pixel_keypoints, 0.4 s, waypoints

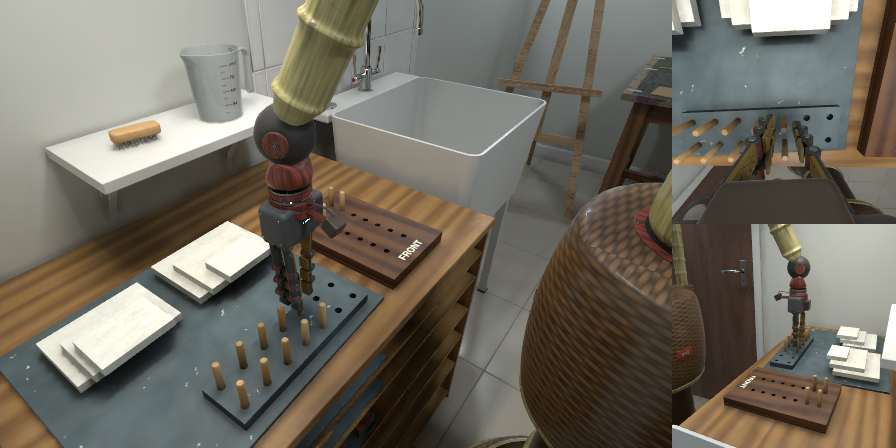R -62 111 704, 1 83 56, 59 -46 66, 27. Base. Camera 1310, -1 -83 -56

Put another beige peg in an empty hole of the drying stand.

R458516504455612507471591502
